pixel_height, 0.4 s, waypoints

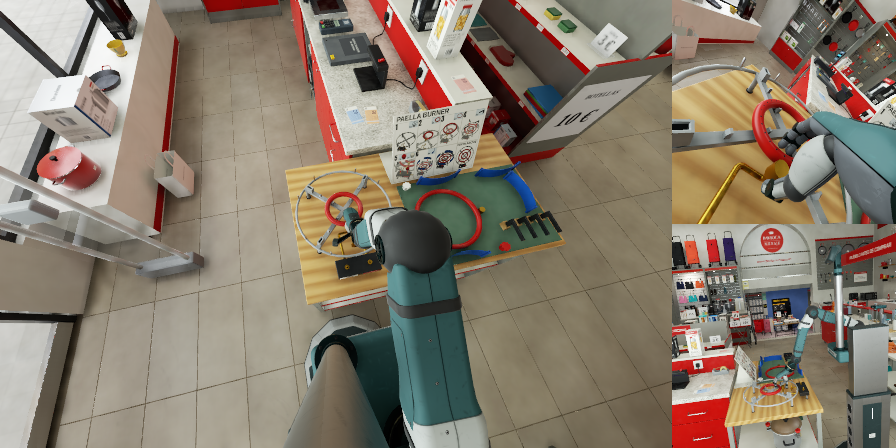R 49 832 367, -3 100 6, -12 -6 99, 51, tips 15 14 124, 21 80 125, 4 79 125. Base. Head 77 66. Camera 921, 0 91 41, 100 0 0

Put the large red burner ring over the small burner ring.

R353219128499501497499t500500500i500500500m500500500 B500500500
